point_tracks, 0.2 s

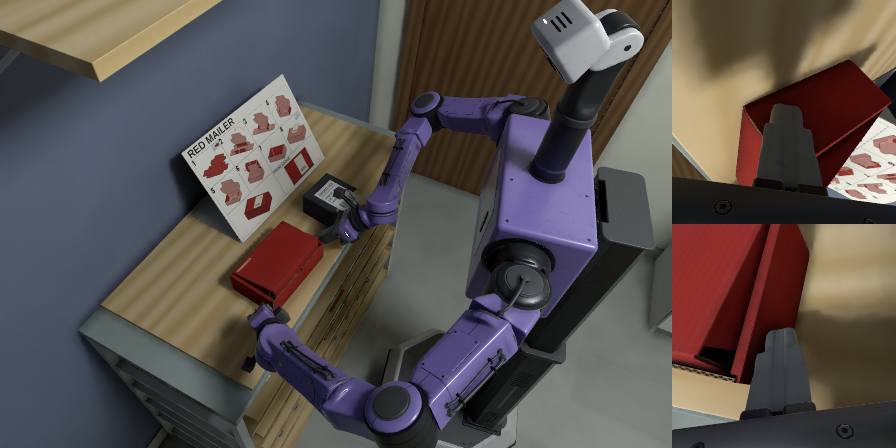R -46 44 1277, -78 41 48, 20 -56 80, 0. L -170 212 1136, -25 -17 95, -65 -70 -29, 0. Base. Camera 1927, 2 -64 -77
0: (353.2, 221.0, 1.219)
1: (317.3, 241.2, 1.269)
2: (319.0, 236.8, 1.285)
10: (270.6, 329.6, 1.022)
11: (262.1, 307.8, 1.133)
12: (267.8, 313.1, 1.139)
base: (0.000, 0.000, 0.000)

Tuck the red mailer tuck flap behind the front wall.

0: (352.9, 221.5, 1.218)
1: (316.9, 241.7, 1.267)
2: (318.6, 237.4, 1.283)
10: (271.9, 328.2, 1.024)
11: (263.4, 306.5, 1.136)
12: (269.1, 311.9, 1.142)
base: (0.000, 0.000, -0.001)
